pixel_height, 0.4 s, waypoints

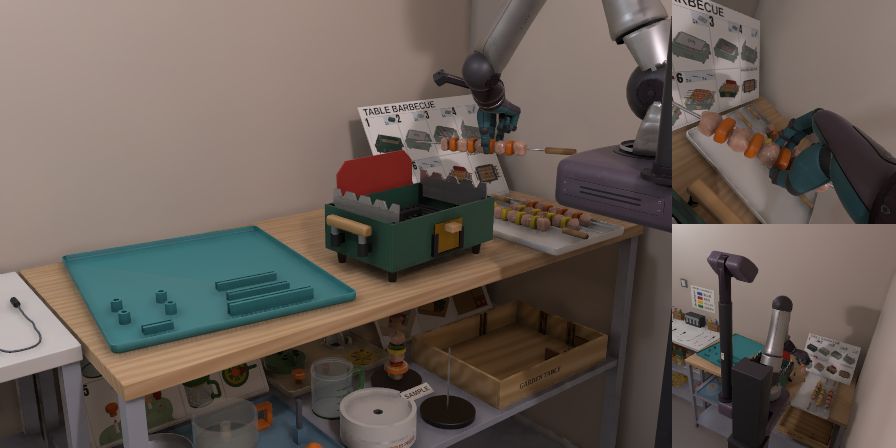R 339 304 1614, 4 97 25, 54 -23 81, 26, tips 15 26 124, 24 66 125, 6 66 125, -10 42 56, -22 42 51. Base. Camera 520, 0 29 96, 100 1 0

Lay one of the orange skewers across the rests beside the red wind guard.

R463136240509445497485t502519495i499490497m500492497r500500500l501499500 B500500500
